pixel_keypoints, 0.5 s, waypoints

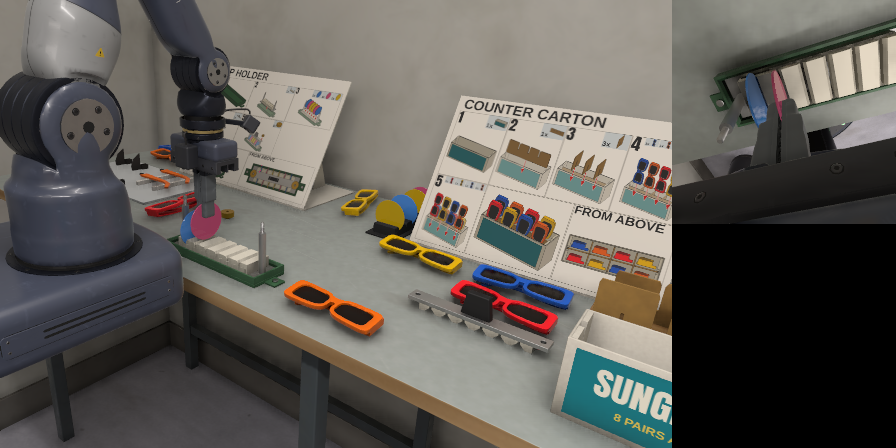R -216 -25 881, -5 93 35, 80 25 -55, 1. Base. Camera 1180, 5 -93 -35

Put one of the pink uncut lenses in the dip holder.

R368388508368491506374495509 B500500500
